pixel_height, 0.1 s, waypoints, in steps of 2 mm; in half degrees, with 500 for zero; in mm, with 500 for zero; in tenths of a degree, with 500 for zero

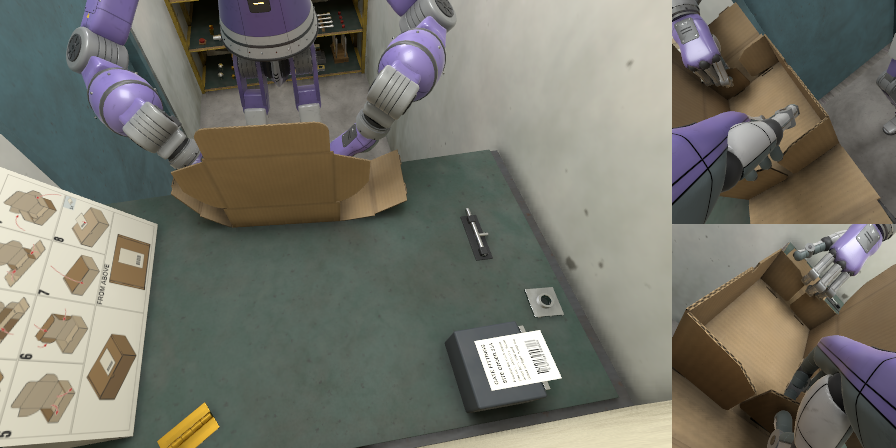R -247 652 466, -2 97 -22, 100 2 0, 0, tips 18 35 106, 19 53 108, 6 45 62, -10 43 56. L 24 625 527, 21 98 1, 97 -21 9, 0, tips 64 -96 80, 24 -80 105, 5 -85 111, -13 -77 105. Base. Camera 1557, -2 85 53, 100 3 0

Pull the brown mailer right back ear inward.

R224183484499500500512t499494501i498511500m500498508r500498507 L355173461502499497500t500499499i501498501m498498502r497493502 B500500500
